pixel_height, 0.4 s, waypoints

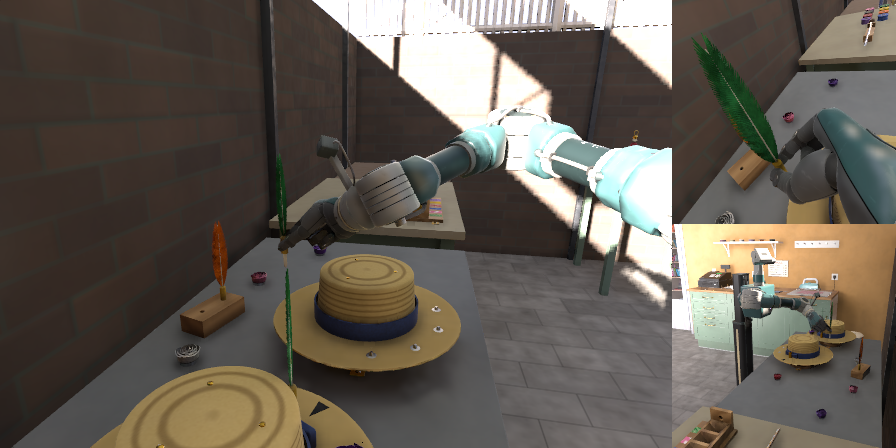R -86 229 679, -78 62 6, 6 -2 100, 0, tips 15 37 124, 16 55 125, 6 45 63, -10 42 56, -22 42 51. Base. Camera 433, 0 28 96, 100 0 0

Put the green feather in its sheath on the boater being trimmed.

R368206249500473499501t502514494i503485494m500500500r500499501l500500500 B500500500
